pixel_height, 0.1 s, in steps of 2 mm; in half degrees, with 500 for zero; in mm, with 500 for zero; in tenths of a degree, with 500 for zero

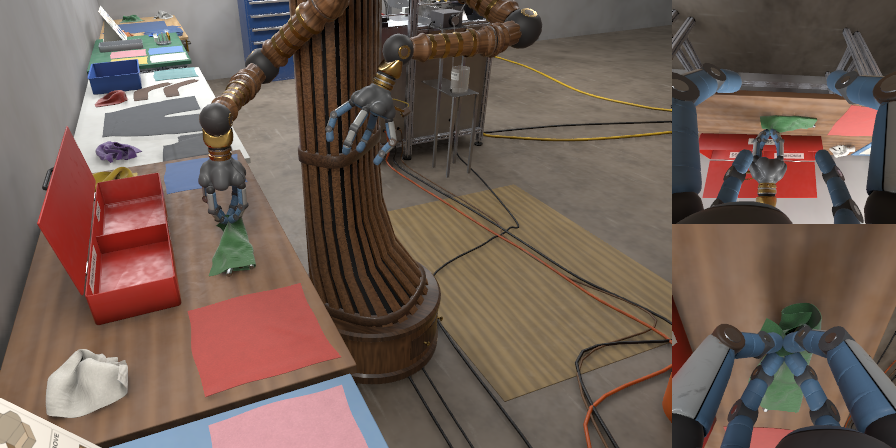R -328 684 1216, -4 100 -1, 92 3 -39, 10, tips 0 -15 176, 13 -1 175, 0 14 176, -13 0 176. L 34 528 1318, -43 88 -19, 86 33 -39, 129, tips 0 75 179, 74 0 179, 0 -74 179, -74 0 179. Base. Camera 1599, -2 51 86, 100 3 0

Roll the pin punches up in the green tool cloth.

R231210464498502504490t500500500i498501499m500497498r502501499 L354146535500500500501t500500500i500500500m500500500r500500500 B500500500
